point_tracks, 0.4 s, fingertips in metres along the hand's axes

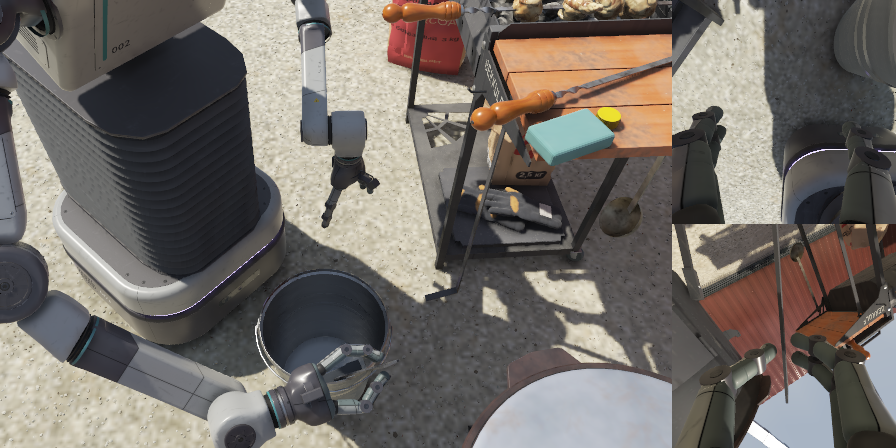R 65 230 950, 92 -31 25, -36 -91 20, 15, tips 0 -17 145, 12 15 146, -12 16 146. L 26 -48 1415, -1 63 78, -66 58 -47, 126, tips 0 75 145, 12 -74 147, -12 -74 147. Camera 1378, 0 -63 -78
0: (305.9, 395.6, 0.919)
1: (380.0, 377.6, 0.946)
2: (371.7, 356.5, 0.953)
3 thumb: (0.000, -0.017, 0.145)
4 index: (0.012, 0.015, 0.146)
5 middle: (-0.012, 0.016, 0.146)
10: (346.8, 167.5, 1.321)
11: (325.2, 220.7, 1.380)
12: (365.3, 185.9, 1.449)
13 thumb: (0.000, 0.075, 0.145)
14 index: (0.012, -0.074, 0.147)
15 middle: (-0.012, -0.074, 0.147)

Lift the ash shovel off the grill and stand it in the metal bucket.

0: (288.4, 402.2, 0.910)
1: (365.0, 387.4, 0.936)
2: (354.1, 359.0, 0.945)
3 thumb: (0.000, -0.022, 0.145)
4 index: (0.012, 0.020, 0.146)
5 middle: (-0.012, 0.020, 0.147)
10: (346.7, 167.4, 1.321)
11: (325.1, 220.6, 1.380)
12: (365.3, 185.9, 1.449)
